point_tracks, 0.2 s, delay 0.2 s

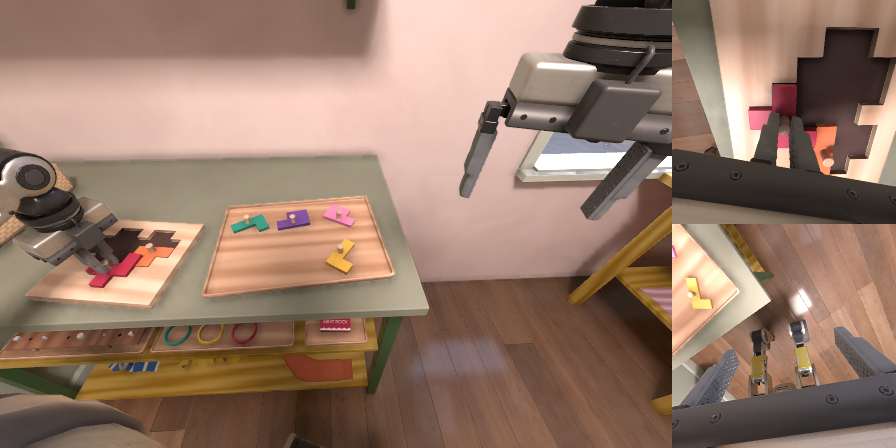R 204 -32 268, 0 74 68, 95 21 -23, 110. L -450 76 492, -6 70 71, 30 -67 68, 13. Base. Camera 1251, 0 -74 -68
0: (611.4, 60.6, 0.187)
1: (462.3, 182.4, 0.283)
2: (600.9, 205.2, 0.253)
10: (59.6, 218.3, 0.407)
11: (111.4, 255.8, 0.503)
12: (95.9, 268.9, 0.481)
base: (0.000, 0.000, 0.000)

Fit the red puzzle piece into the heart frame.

0: (611.2, 60.6, 0.187)
1: (462.3, 182.4, 0.283)
2: (600.7, 205.2, 0.253)
10: (61.2, 218.8, 0.417)
11: (112.8, 258.3, 0.509)
12: (98.8, 269.9, 0.488)
